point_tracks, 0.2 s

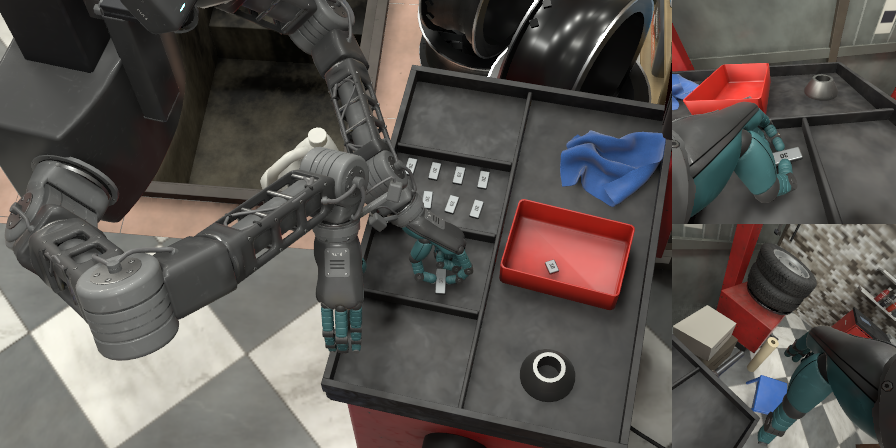R 25 122 1617, 9 48 87, -4 88 -48, 96, tips 15 -12 123, 21 106 124, 4 106 125, -13 107 122. L 181 103 1919, 4 86 50, -99 -2 11, 6, tips 18 -32 106, 18 -61 108, 7 -44 64, -10 -42 57. Base. Camera 1755, -9 -48 -87
0: (345.6, 270.5, 1.513)
1: (353.3, 271.4, 1.645)
2: (350.7, 344.7, 1.589)
3: (0.015, -0.012, 0.123)
4: (0.021, 0.106, 0.124)
5: (0.004, 0.106, 0.125)
6: (-0.013, 0.107, 0.122)
10: (441.2, 222.6, 1.858)
11: (432.9, 282.9, 1.920)
12: (448.0, 283.3, 1.918)
13: (0.018, -0.032, 0.106)
14: (0.018, -0.061, 0.108)
15: (0.007, -0.044, 0.064)
16: (-0.010, -0.042, 0.057)
base: (0.000, 0.000, 0.000)

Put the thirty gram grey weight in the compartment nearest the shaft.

10: (437.3, 217.9, 1.832)
11: (428.9, 282.5, 1.884)
12: (443.6, 283.0, 1.882)
13: (0.018, -0.032, 0.105)
14: (0.018, -0.058, 0.107)
15: (0.007, -0.044, 0.065)
16: (-0.010, -0.043, 0.057)
